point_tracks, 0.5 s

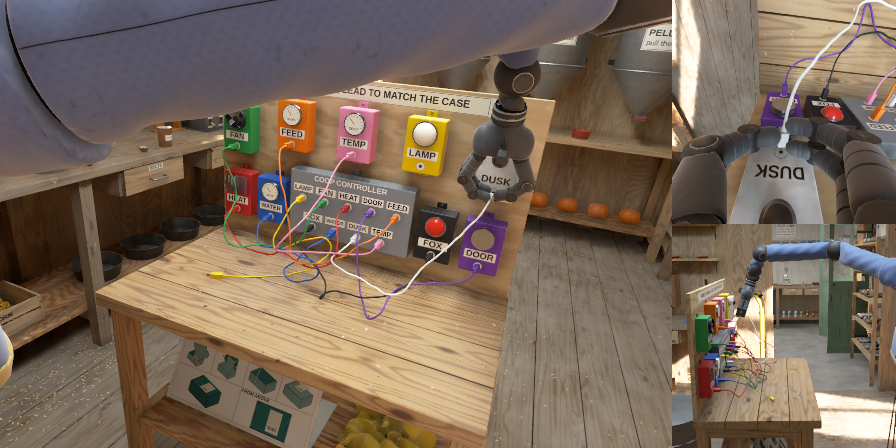R 327 -56 945, 5 77 63, -93 -20 32, 4, tips 0 -15 159, 15 11 158, -15 13 161. Base. Camera 542, 8 -93 -37
0: (500.6, 146.6, 0.869)
1: (496.0, 197.7, 0.941)
2: (484.1, 195.6, 0.949)
3: (0.000, -0.015, 0.159)
4: (0.015, 0.011, 0.158)
5: (-0.015, 0.013, 0.161)
base: (0.000, 0.000, 0.000)

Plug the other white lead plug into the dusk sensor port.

0: (500.4, 147.5, 0.858)
1: (494.6, 199.0, 0.931)
2: (484.7, 197.2, 0.938)
3: (0.000, 0.000, 0.149)
4: (0.015, 0.002, 0.154)
5: (-0.015, -0.002, 0.153)
base: (0.000, 0.000, 0.002)
